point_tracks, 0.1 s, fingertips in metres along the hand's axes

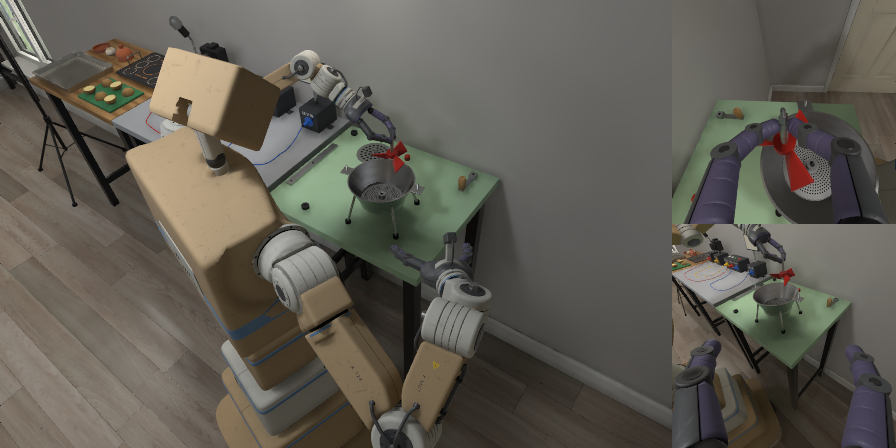R 194 51 988, -6 -35 93, 100 -3 5, 126, tips 0 -74 146, 0 74 147. L 149 -241 1354, 76 65 2, -54 64 -55, 4, tips 0 10 145, 0 -11 146. Base. Camera 1046, -10 -70 -70
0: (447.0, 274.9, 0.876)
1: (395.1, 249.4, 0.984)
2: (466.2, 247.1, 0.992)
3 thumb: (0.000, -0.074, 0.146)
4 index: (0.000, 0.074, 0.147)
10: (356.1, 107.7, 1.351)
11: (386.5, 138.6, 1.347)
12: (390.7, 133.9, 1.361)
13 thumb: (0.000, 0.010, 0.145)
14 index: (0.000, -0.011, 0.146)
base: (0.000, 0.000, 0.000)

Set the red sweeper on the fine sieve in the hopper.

0: (446.7, 274.7, 0.876)
1: (394.9, 249.3, 0.984)
2: (466.1, 247.0, 0.991)
10: (348.3, 116.2, 1.347)
11: (377.2, 148.4, 1.340)
12: (381.3, 144.6, 1.350)
13 thumb: (0.000, -0.001, 0.140)
14 index: (0.000, 0.006, 0.138)
